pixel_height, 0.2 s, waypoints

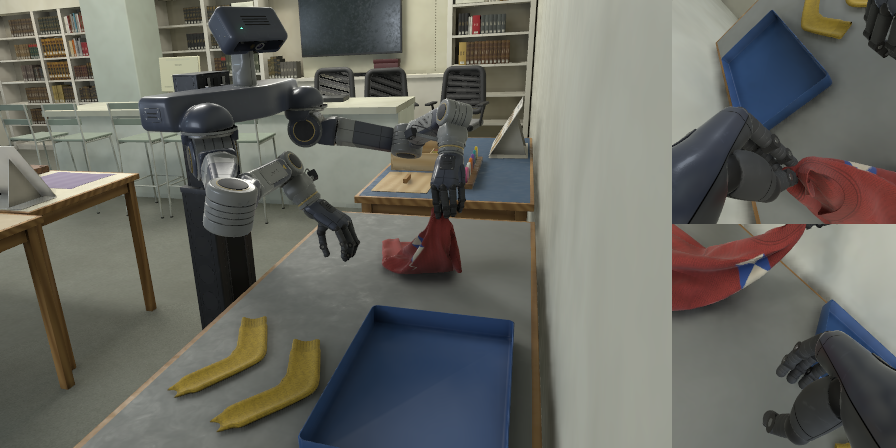R -21 479 1187, 0 100 0, 95 0 -32, 40, tips 15 20 125, 21 74 126, 4 74 125, -12 75 122, -28 76 109. L 232 394 1199, 4 99 11, 32 -11 94, 0, tips 14 -39 125, 21 -52 126, 2 -49 125, -13 -47 122, -28 -49 109. Base. Camera 599, -2 32 95, 100 5 0

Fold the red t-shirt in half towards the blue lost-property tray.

R336251120t500500500i501499500m500500500r500500500l500500500 L439219191504500498500t506464482i498523489m503509495r500499500l500500500 B500500500
